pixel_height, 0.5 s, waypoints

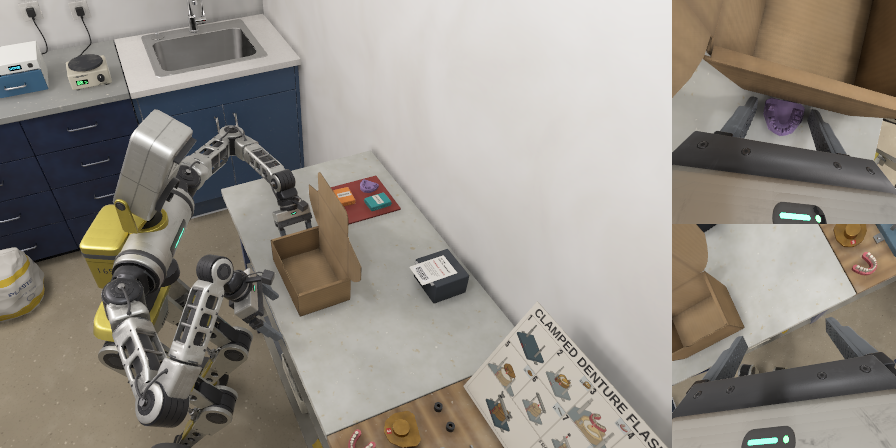R -156 1036 805, 53 85 8, 15 0 -99, 110. L -128 1227 1232, 22 86 -46, -91 0 -42, 71. Base. Camera 1242, -1 68 73, 100 1 0

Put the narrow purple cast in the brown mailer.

R274314206500500500500 L299244014500500500476 B500500500
